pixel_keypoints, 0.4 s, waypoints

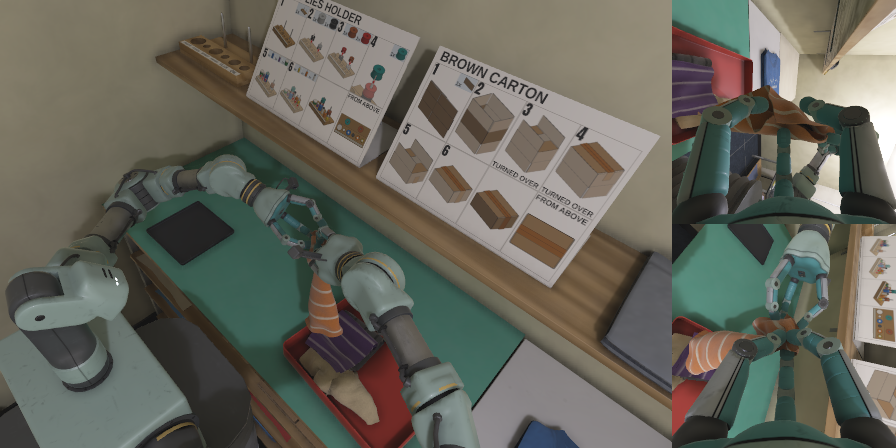R -29 45 864, -36 -19 91, 69 -72 12, 1, tips 0 -5 148, 7 6 147, -7 9 148. L -48 23 963, 83 56 -6, 50 -78 -37, 42, tips 0 29 147, 25 -15 147, -25 -15 146. Base. Camera 1043, 6 -70 -71

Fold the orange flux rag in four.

R507556500475548497494516503t500530479i469480471m534476469 L435467494484497484473527503t500500500i500500500m500500500 B500500500
